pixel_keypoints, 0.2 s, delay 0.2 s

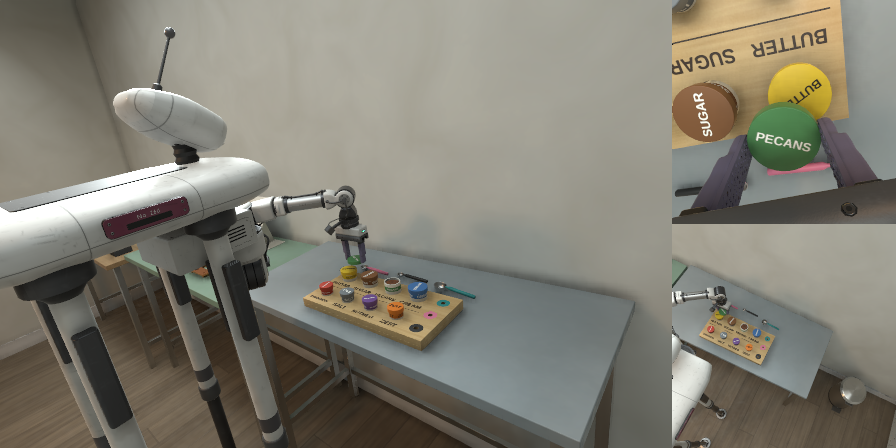R 68 118 1355, 17 94 30, -73 -9 68, 58. Base. Camera 649, -16 -94 -31

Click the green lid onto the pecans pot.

R533505436546558439530554435 B500500500
